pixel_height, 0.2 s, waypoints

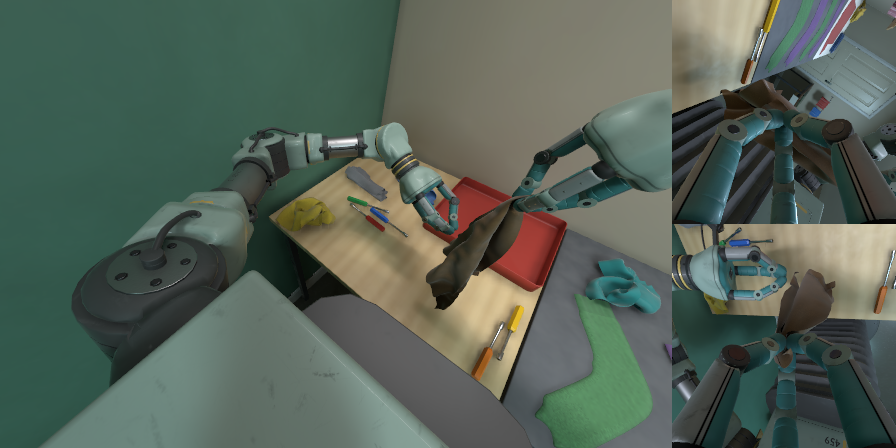R 269 221 229, -27 93 26, 11 30 -95, 2, tips 0 -6 148, 7 7 148, -7 8 147. L 248 386 310, 54 42 -73, 82 -46 35, 0, tips 0 7 147, 7 -4 147, -6 -4 147. Base. Camera 591, 0 77 64, 100 0 0

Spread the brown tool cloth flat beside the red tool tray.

R527197370500500500498t500514492i485488490m513489491 L448225205501508500500t500503499i501499499m499499498 B500500500
